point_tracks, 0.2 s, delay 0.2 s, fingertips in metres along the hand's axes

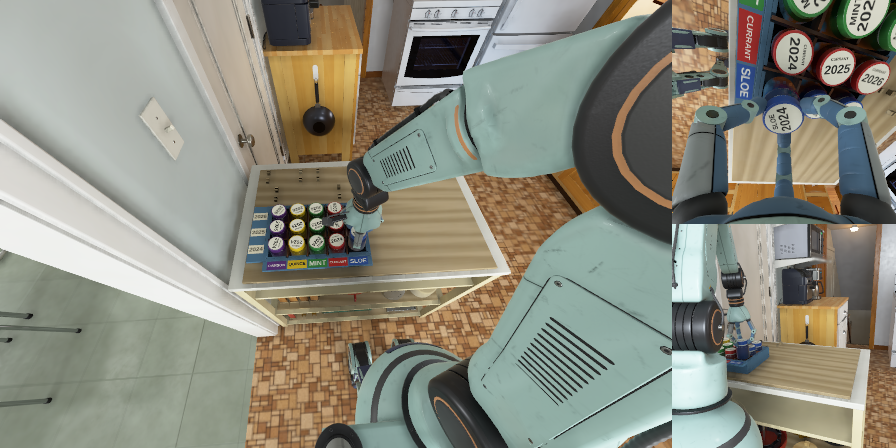R 64 21 628, -1 44 90, 19 -88 44, 41, tips 0 -30 146, 25 14 146, -24 14 146. Base. Head -4 58. Camera 684, 0 -53 -85
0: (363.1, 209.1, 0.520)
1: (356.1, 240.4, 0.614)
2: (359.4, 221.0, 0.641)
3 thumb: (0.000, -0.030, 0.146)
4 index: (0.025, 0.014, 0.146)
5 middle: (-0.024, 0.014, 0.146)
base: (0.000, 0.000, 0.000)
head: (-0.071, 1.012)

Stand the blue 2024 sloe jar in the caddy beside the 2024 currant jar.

0: (361.7, 217.3, 0.549)
1: (355.6, 243.7, 0.647)
2: (358.0, 229.4, 0.667)
3 thumb: (0.000, -0.009, 0.137)
4 index: (-0.001, 0.000, 0.133)
5 middle: (0.000, 0.000, 0.133)
head: (-0.073, 1.010)
